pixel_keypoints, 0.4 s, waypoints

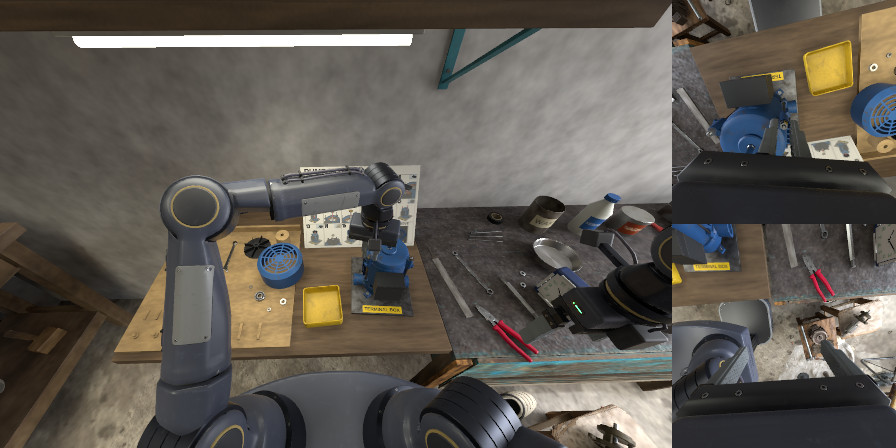R 373 181 384, 0 69 73, 100 -2 2, 104. L 89 79 613, 0 69 72, -97 -18 18, 16. Base. Camera 1575, 0 -69 -73

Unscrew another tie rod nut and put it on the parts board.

R790614500 L538496500529542497536544502 B500500500
